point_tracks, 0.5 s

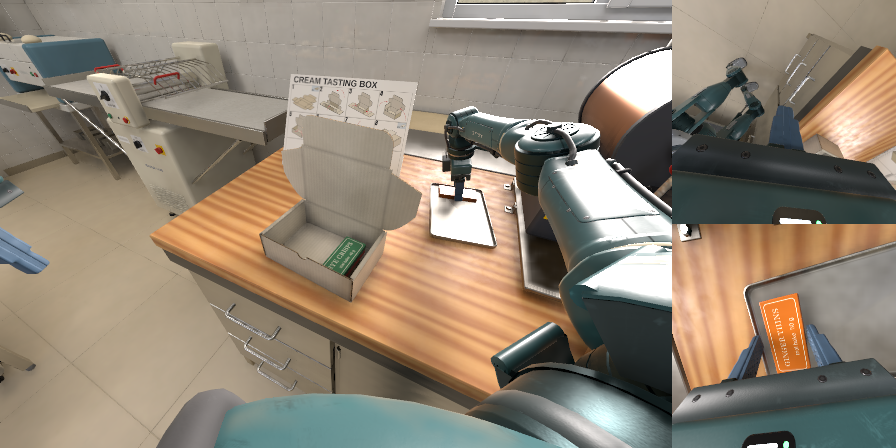R 366 -104 746, 27 69 67, -27 72 -63, 61. L -405 52 330, 18 69 70, 10 -72 69, 0. Base. Head -25 41. Camera 440, 0 -75 -66
0: (459.6, 153.4, 0.665)
1: (456.6, 180.2, 0.771)
2: (457.6, 197.4, 0.720)
10: (-96.0, 191.7, 0.246)
11: (36.7, 256.3, 0.337)
12: (22.4, 268.7, 0.323)
base: (0.000, 0.000, 0.000)
head: (-0.429, 0.721)

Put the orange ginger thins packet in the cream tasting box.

0: (458.5, 156.2, 0.671)
1: (455.8, 184.5, 0.771)
2: (456.7, 197.6, 0.732)
10: (-95.7, 191.7, 0.247)
11: (36.9, 256.2, 0.337)
12: (22.6, 268.7, 0.323)
